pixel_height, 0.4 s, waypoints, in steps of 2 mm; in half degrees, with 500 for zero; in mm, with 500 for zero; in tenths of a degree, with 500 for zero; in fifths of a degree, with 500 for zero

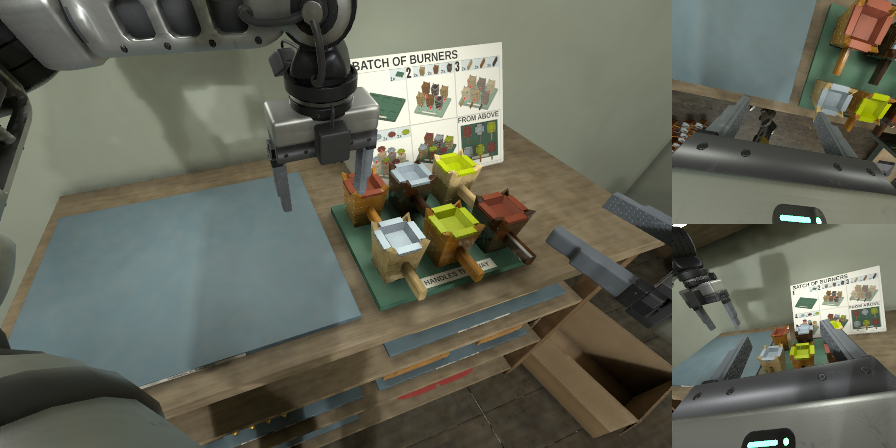R 272 229 233, -50 -1 87, 87 0 50, 96. L -16 253 314, -1 100 6, 94 -1 33, 90. Base. Head 26 45. Camera 1339, 0 71 71, 100 0 0

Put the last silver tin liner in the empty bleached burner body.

done
